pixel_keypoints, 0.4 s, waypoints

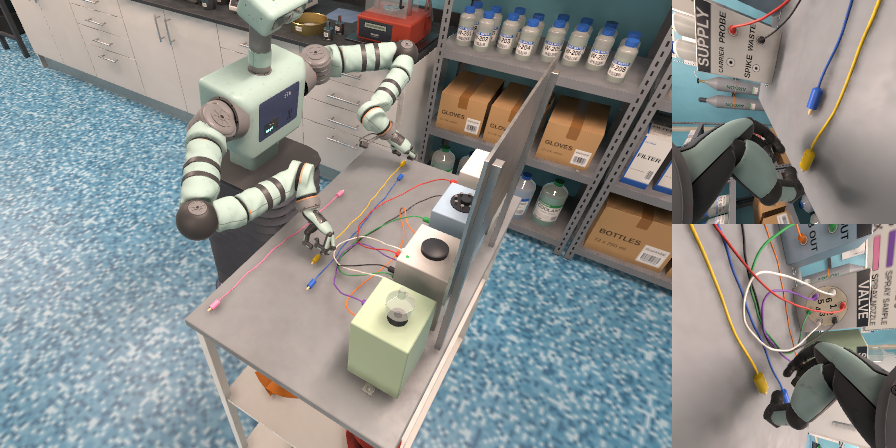R -54 75 1134, -28 92 27, 84 37 -39, 13, tips 14 21 90, 15 57 91, 5 37 62. L 231 -227 1463, 26 34 90, -84 -38 39, 12, tips 14 -22 91, 15 -57 91, 6 -36 62. Base. Camera 864, 1 -73 -68

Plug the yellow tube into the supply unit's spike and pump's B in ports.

R491485511474545509483550512t500503499i500497500m500500499 L561378508563403506569406509t500499500i500501500m500500500 B500500500
